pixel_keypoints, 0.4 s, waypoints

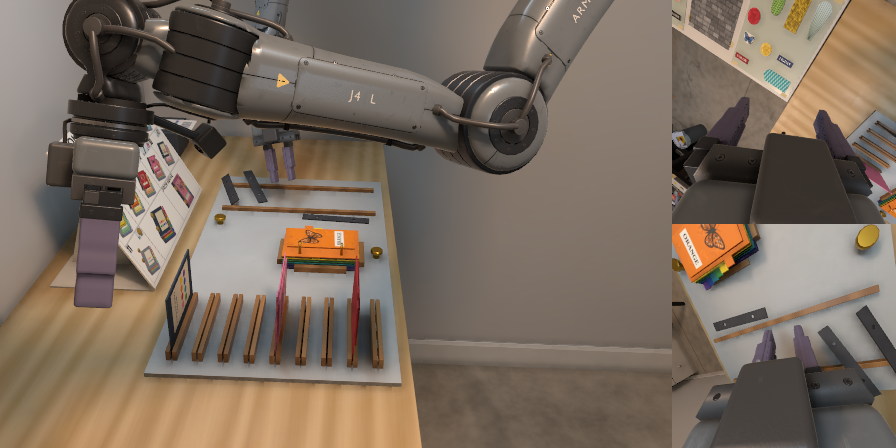R -119 -107 1418, 15 98 14, -96 11 25, 29. L -212 47 564, -14 98 13, -31 -17 93, 94. Base. Camera 1496, 4 -88 -48

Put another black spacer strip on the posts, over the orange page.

R424347503436418541415421525 L274376499 B500500500
